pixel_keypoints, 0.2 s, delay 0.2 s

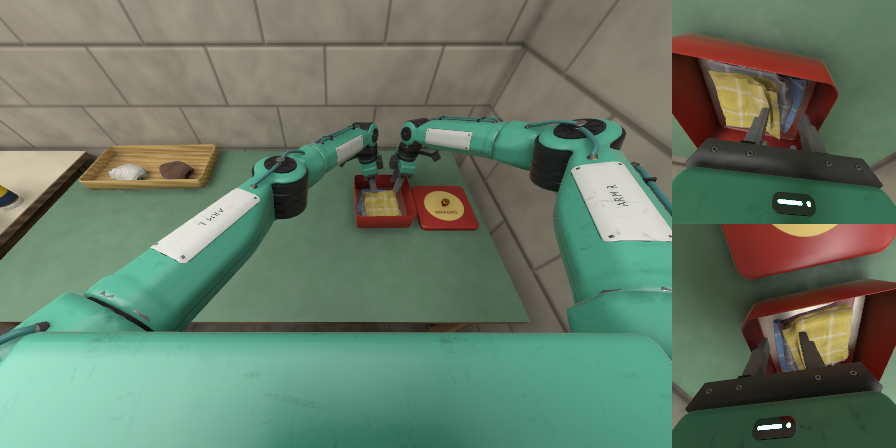R 220 -149 837, -11 62 78, 0 78 -62, 44. L 139 -145 838, 27 61 75, 1 -78 63, 44. Base. Head 0 54. Camera 664, 0 -58 -82

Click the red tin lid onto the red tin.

R573385450558420459561438459 L529388449533421457535439457 B500500500
